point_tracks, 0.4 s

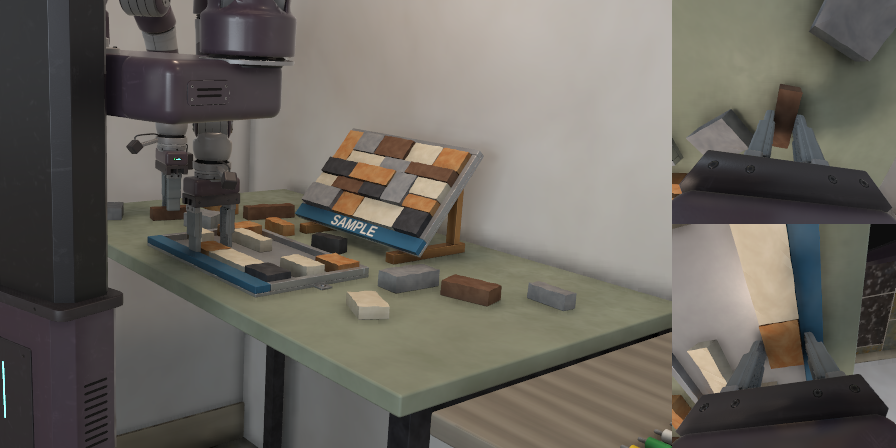R -233 34 1543, -5 98 21, -78 10 -62, 56. L -371 -46 1866, -5 98 21, -44 -21 87, 28. Base. Camera 413, 5 -98 -22
0: (210.9, 177.5, 1.518)
1: (227.2, 238.9, 1.567)
2: (191.6, 243.5, 1.520)
10: (170.5, 149.5, 1.841)
11: (167.2, 200.5, 1.887)
12: (173.0, 204.6, 1.845)
base: (0.000, 0.000, 0.000)

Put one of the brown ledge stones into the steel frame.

0: (213.6, 165.8, 1.512)
1: (232.1, 227.7, 1.564)
2: (192.0, 232.3, 1.511)
10: (171.4, 139.5, 1.830)
11: (169.0, 191.4, 1.872)
12: (173.2, 194.5, 1.839)
